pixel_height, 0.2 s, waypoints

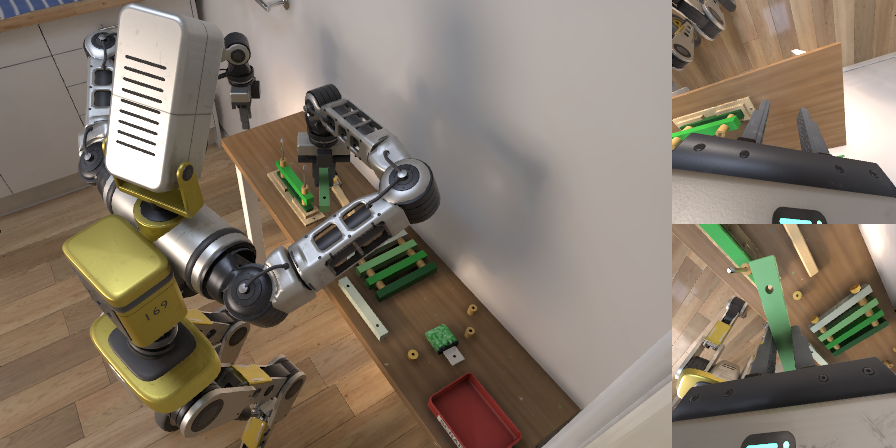R -9 781 808, 0 100 -1, 100 0 4, 21. L -224 833 1093, 0 100 0, -3 0 100, 38. Base. Camera 973, 2 76 65, 100 -2 0

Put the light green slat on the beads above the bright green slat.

R304162206501479501479 L246119140 B500500500
